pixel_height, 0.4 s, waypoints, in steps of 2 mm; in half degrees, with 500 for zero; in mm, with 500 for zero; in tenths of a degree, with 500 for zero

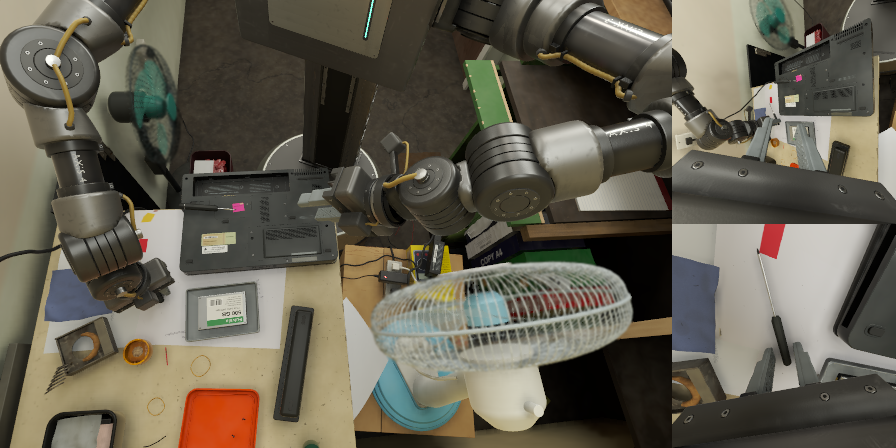R -301 796 145, 0 100 0, 83 0 56, 26. L 19 517 235, -67 71 22, 67 71 -23, 32. Base. Camera 1529, 9 92 37, 99 -10 0

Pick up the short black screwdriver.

R156294366500500500482 L314207506500500500500 B500500500
